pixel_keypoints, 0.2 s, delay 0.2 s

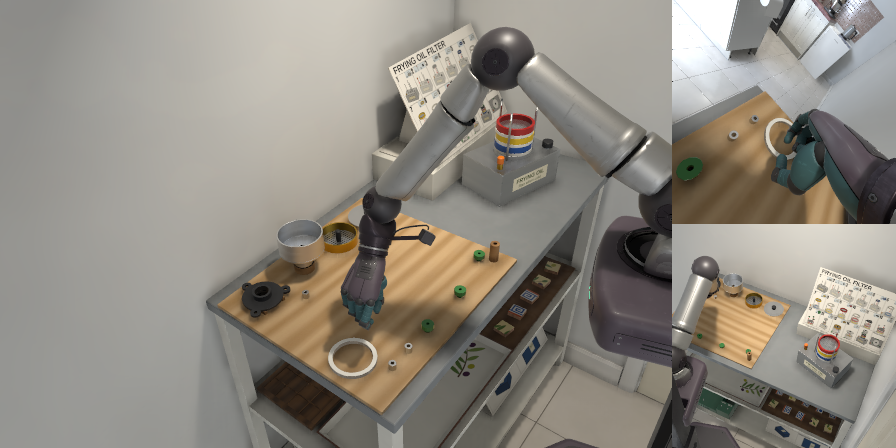R 74 194 1146, 8 81 59, -41 56 -72, 9, tips 18 30 106, 18 65 108, 7 44 74, -10 40 66, -22 40 60. Base. Camera 1769, -8 -81 -59

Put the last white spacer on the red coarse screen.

R507643457513699461509717459t500500500i499500500m500500500r500500500l500500500 B500500500
